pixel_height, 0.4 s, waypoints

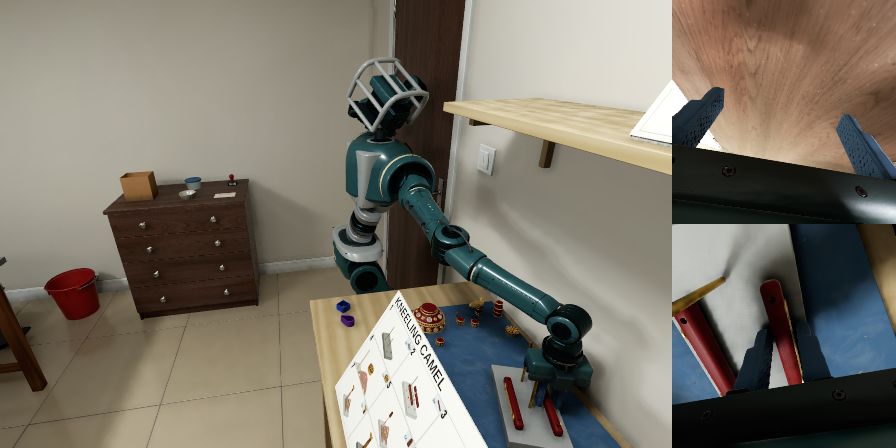R 440 686 562, 1 100 0, 98 -1 -21, 25. L 243 325 1813, 77 55 32, 37 3 -93, 110. Base. Camera 733, -1 41 91, 100 3 0

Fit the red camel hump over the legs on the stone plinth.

R548352155505514498500 B500500500
